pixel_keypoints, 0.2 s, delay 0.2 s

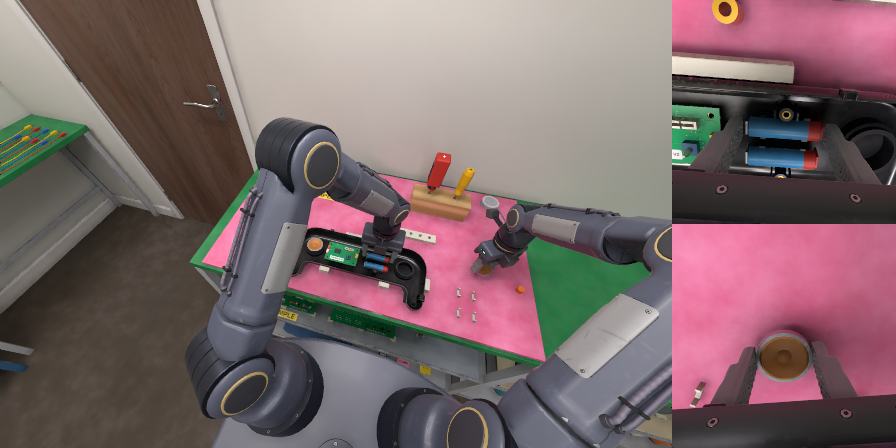R 436 126 750, 0 61 79, 97 -19 15, 49. L 129 95 773, 0 61 79, 96 23 -18, 73. Base. Camera 716, 0 -61 -80

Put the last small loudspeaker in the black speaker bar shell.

R668528496637565497655558496 L548508488555548491528537489 B500500500
